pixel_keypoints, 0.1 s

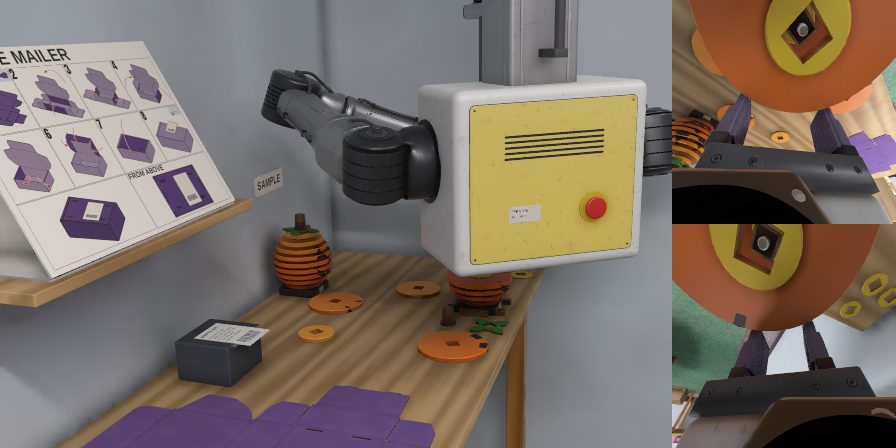R 385 -9 1641, 6 97 24, -23 -22 95, 44. L 227 7 1607, 4 97 24, 24 22 -95, 74. Base. Camera 592, -5 -97 -24

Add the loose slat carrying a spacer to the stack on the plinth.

R676421501682507503670499499 L608430502617521504602506500 B500500500
